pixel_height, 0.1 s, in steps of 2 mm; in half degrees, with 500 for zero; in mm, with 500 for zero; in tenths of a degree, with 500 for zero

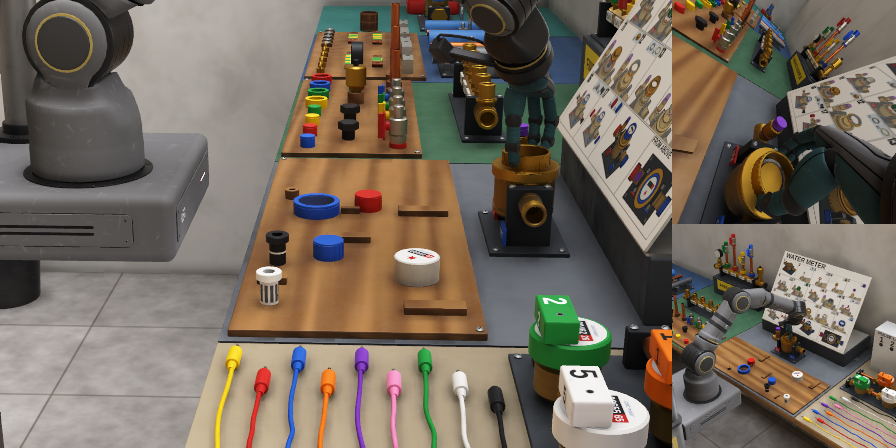R 222 340 1253, 0 100 0, 58 0 82, 48, tips 13 7 104, 20 68 105, 5 67 105. Base. Camera 1264, 0 32 95, 100 0 0

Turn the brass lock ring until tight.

R525146464500578500485t501517498i499491499m500492498 B500500500
